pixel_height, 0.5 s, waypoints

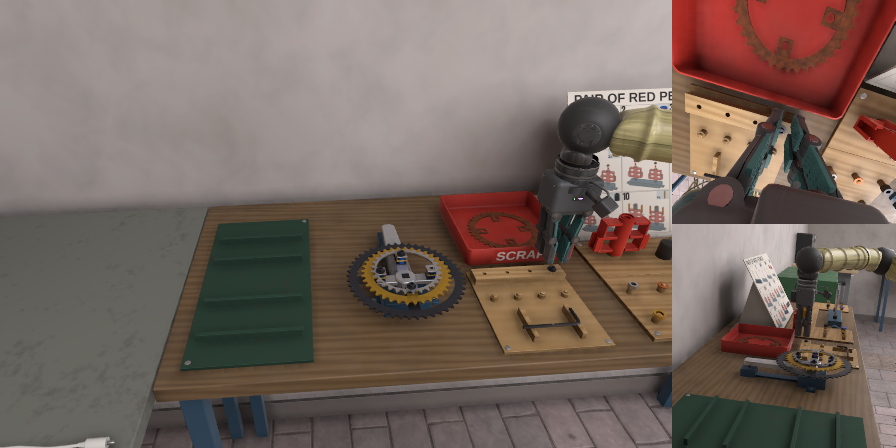R 384 499 678, 0 100 0, 100 0 8, 15. Camera 558, -1 55 84, 100 2 0

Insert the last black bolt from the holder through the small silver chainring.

R549255040500501500500
